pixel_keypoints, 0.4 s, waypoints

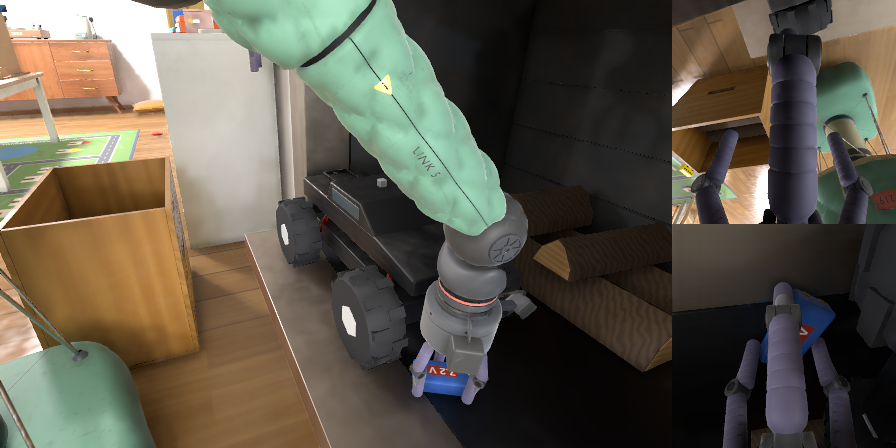R 141 207 508, -2 84 55, -78 -35 51, 59. L -112 -275 681, -1 90 44, 60 35 -72, 102. Camera 426, 0 -90 -44

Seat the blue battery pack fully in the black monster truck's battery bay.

R621635498627751506583710492 L432154500454273500421266500
